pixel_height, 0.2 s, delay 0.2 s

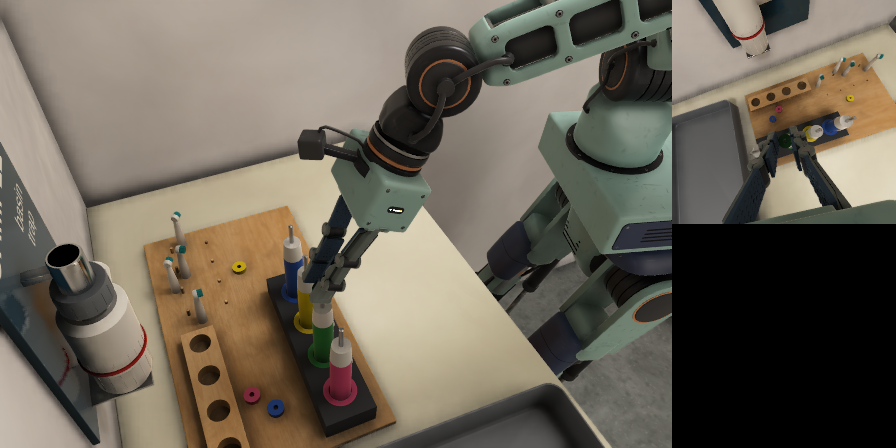R -17 508 409, -40 90 -14, -31 1 95, 21. Base. Camera 721, 0 71 70, 100 0 0

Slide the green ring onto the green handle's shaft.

R321292186500500500495
